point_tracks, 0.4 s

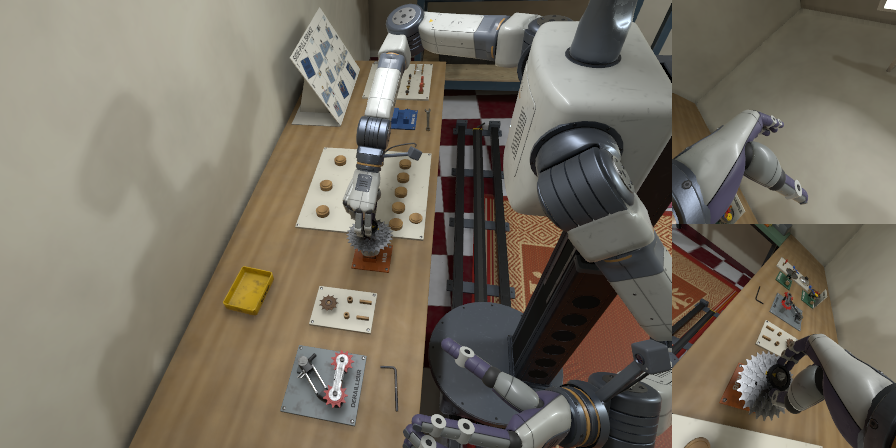R 81 0 1024, 8 68 72, -35 70 -62, 38, tips 15 20 124, 24 73 126, 6 73 125, -10 43 56, -22 42 51. L 107 167 433, -87 -40 29, 45 -42 79, 96, tips 15 12 123, 21 -106 124, 4 -106 125, -13 -107 122, -28 -104 102. Base. Camera 890, -9 -67 -74
0: (366.5, 186.8, 0.937)
1: (371.2, 215.0, 1.042)
2: (364.3, 231.3, 1.006)
3: (0.015, 0.020, 0.124)
4: (0.024, 0.073, 0.126)
5: (0.006, 0.073, 0.125)
6: (-0.010, 0.043, 0.056)
7: (-0.022, 0.042, 0.051)
10: (554.6, 446.6, 0.399)
11: (450.4, 346.7, 0.479)
12: (421.6, 427.5, 0.388)
13: (0.015, 0.012, 0.123)
14: (0.021, -0.106, 0.124)
15: (0.004, -0.106, 0.125)
16: (-0.013, -0.107, 0.122)
17: (-0.028, -0.104, 0.102)
base: (0.000, 0.000, 0.000)

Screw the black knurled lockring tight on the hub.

0: (367.0, 187.5, 0.936)
1: (374.9, 219.7, 1.031)
2: (360.7, 227.1, 1.017)
3: (0.018, 0.032, 0.123)
4: (0.023, 0.067, 0.124)
5: (0.006, 0.068, 0.124)
6: (-0.010, 0.043, 0.055)
7: (-0.021, 0.041, 0.051)
10: (554.0, 446.3, 0.399)
11: (450.0, 346.5, 0.479)
12: (421.0, 427.2, 0.388)
